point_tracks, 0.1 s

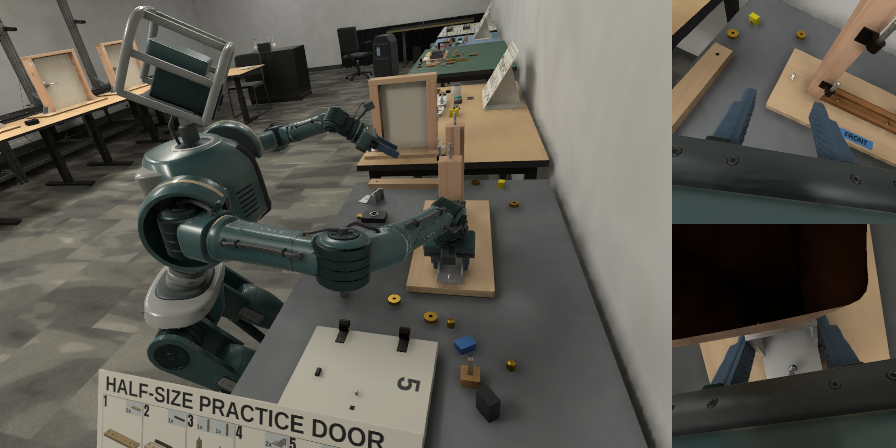R 281 98 982, 26 56 79, 95 2 -32, 59. L 180 -228 1247, 89 41 18, -4 47 -88, 56. Base. Camera 1378, -14 -87 -48
0: (447.7, 237.0, 0.887)
1: (433.1, 262.2, 0.994)
2: (466.4, 263.7, 0.969)
10: (358.9, 132.3, 1.225)
11: (393.9, 153.7, 1.214)
12: (391.8, 146.1, 1.280)
base: (0.000, 0.000, 0.000)

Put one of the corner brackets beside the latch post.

0: (448.3, 237.6, 0.886)
1: (435.3, 262.9, 0.992)
2: (464.5, 264.2, 0.970)
10: (359.1, 132.3, 1.225)
11: (394.1, 153.7, 1.214)
12: (391.9, 146.1, 1.281)
